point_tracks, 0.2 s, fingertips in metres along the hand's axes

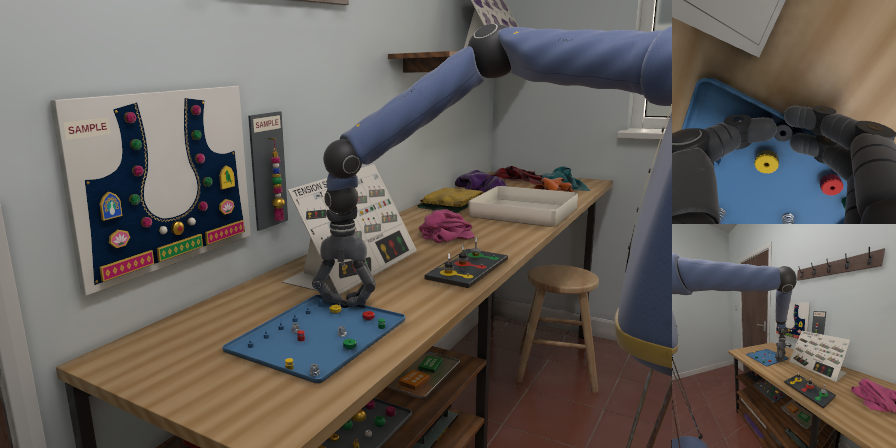R 24 192 1460, 4 96 26, 99 0 -17, 10, tips 0 -19 159, 15 10 160, -15 17 160. Camera 581, -4 -96 -26
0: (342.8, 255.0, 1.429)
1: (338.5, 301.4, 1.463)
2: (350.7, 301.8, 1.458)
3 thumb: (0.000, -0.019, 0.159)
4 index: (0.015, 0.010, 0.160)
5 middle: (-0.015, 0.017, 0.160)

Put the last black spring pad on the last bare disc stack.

0: (342.8, 255.1, 1.429)
1: (340.6, 301.6, 1.462)
2: (348.7, 301.8, 1.459)
3 thumb: (0.000, -0.017, 0.158)
4 index: (0.015, 0.009, 0.160)
5 middle: (-0.015, 0.015, 0.159)
